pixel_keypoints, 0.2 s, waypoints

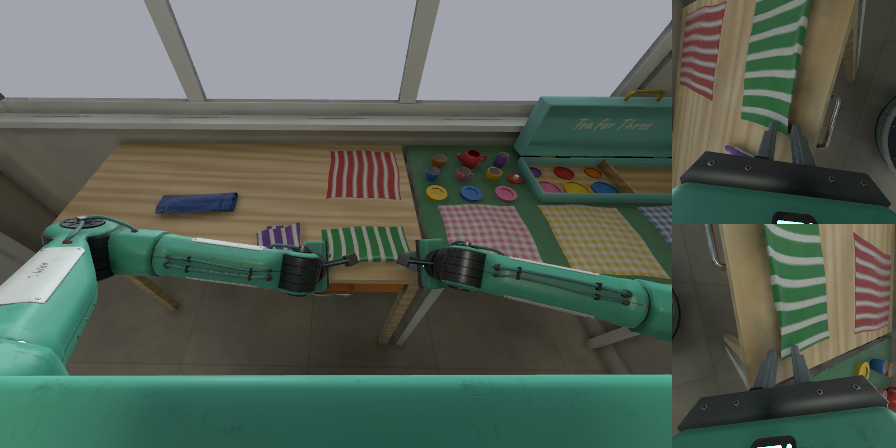R 200 97 717, -20 7 98, -5 -100 6, 21. L -25 100 712, 21 5 98, 4 100 -6, 20. Base. Head 0 52. Camera 1396, 0 -61 -79

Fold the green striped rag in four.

R600562485575569487574541487 L475566486490571488489543488 B500500500
